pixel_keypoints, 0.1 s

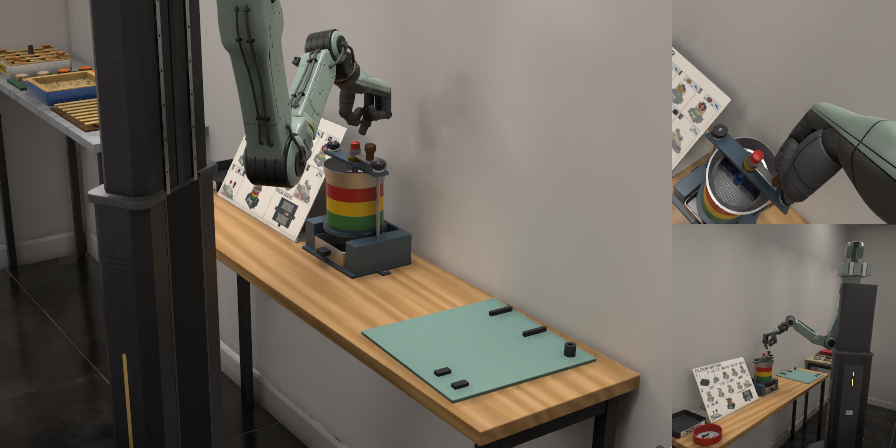R 63 -210 2441, 5 88 48, 70 -37 61, 0, tips 30 53 100, 24 55 146, 8 53 90, -13 49 80. Base. Camera 966, 0 -94 -35

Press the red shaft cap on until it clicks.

R514292503518364509523358508t498499498i499502502m500500500r500499501
